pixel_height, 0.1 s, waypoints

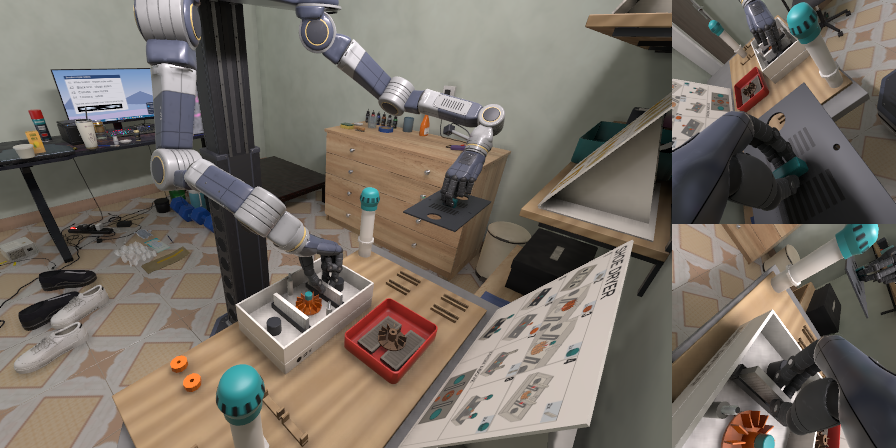R -7 456 552, 24 95 -20, 66 -1 75, 3, tips 14 36 124, 24 54 126, 5 54 126, -10 43 56, -22 41 51. L 338 367 826, 0 100 0, 68 0 73, 9, tips 15 -35 124, 24 -59 125, 6 -59 125, -10 -41 59, -20 -38 54. Base. Camera 529, 2 48 88, 100 -4 0

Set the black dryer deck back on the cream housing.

R324283074500500500499t499499500i500501500m500501500r500499500l501499500 L441205162501500500491t502481493i498509497m499510495r500500499l500500500 B500500500
